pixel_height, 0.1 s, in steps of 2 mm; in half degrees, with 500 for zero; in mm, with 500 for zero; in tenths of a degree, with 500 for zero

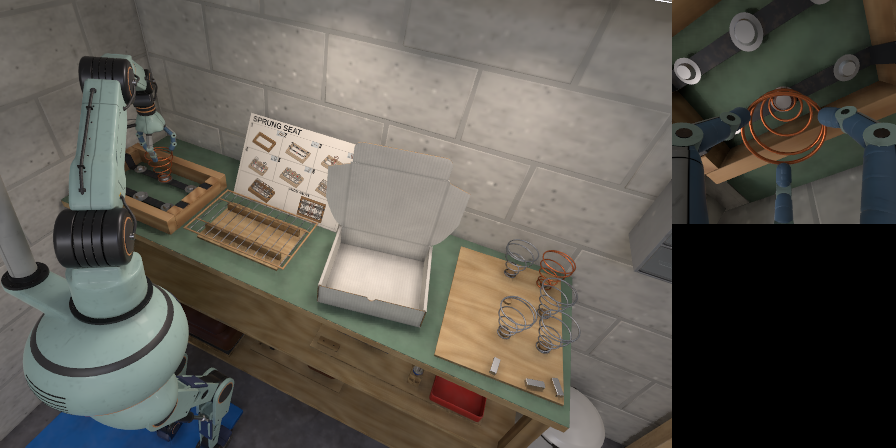R -573 797 1210, 0 100 1, -12 -1 99, 77, tips 0 -46 146, 40 23 145, -41 23 146. Base. Camera 1715, 5 67 74, 100 -7 0

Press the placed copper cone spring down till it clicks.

R157151456499500499498t500500500i499499502m501500501 B500500500
